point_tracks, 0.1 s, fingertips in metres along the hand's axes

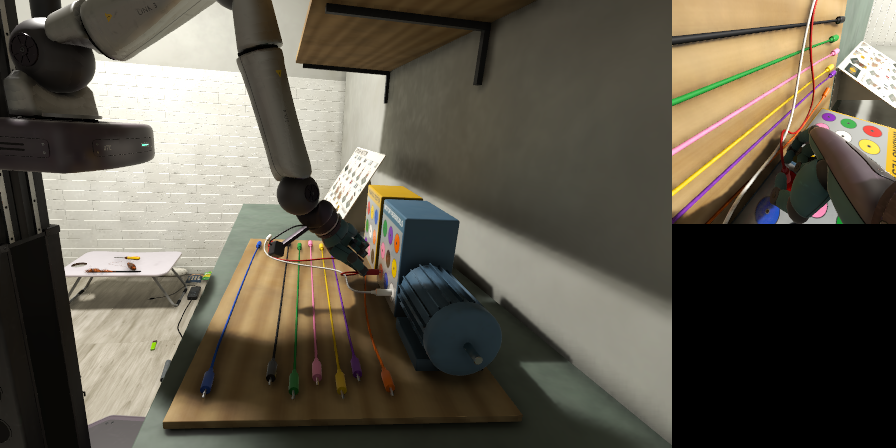R 65 107 745, 73 68 0, -7 8 99, 7, tips 19 31 107, 18 62 107, 6 44 67, -10 41 58, -22 40 53. Base. Camera 1154, 6 -96 -26
0: (324.3, 234.8, 0.745)
1: (367.0, 273.9, 0.732)
2: (365.0, 273.1, 0.758)
3 thumb: (0.019, 0.031, 0.107)
4 index: (0.018, 0.062, 0.107)
5 middle: (0.006, 0.044, 0.067)
6 ring: (-0.010, 0.041, 0.058)
7 little: (-0.022, 0.040, 0.053)
base: (0.000, 0.000, 0.000)

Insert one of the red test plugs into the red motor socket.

0: (323.5, 234.7, 0.745)
1: (366.3, 273.8, 0.731)
2: (364.2, 273.0, 0.759)
3 thumb: (0.018, 0.031, 0.106)
4 index: (0.018, 0.063, 0.107)
5 middle: (0.006, 0.043, 0.072)
6 ring: (-0.010, 0.040, 0.064)
7 little: (-0.021, 0.039, 0.058)
